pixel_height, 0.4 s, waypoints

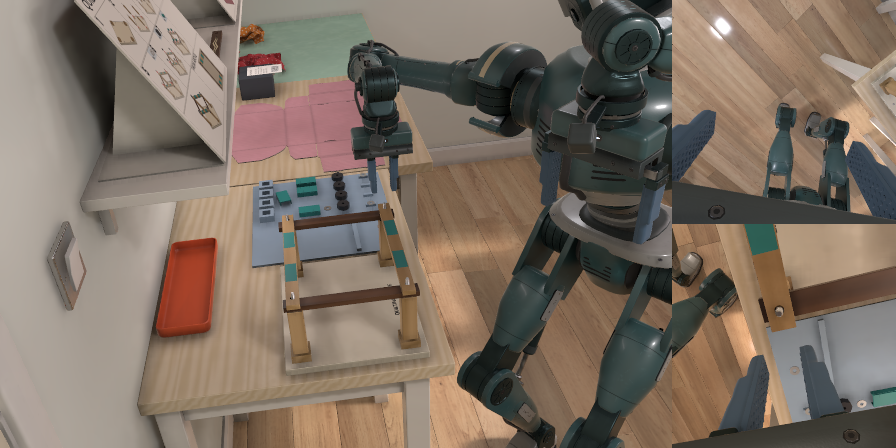R 40 665 1150, 0 100 0, -100 0 -10, 28. L 266 442 667, 0 100 0, -65 0 76, 110. Base. Camera 840, -4 55 84, 100 8 0

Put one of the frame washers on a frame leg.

R378203060501500500500 L593211398500500500500 B500500500
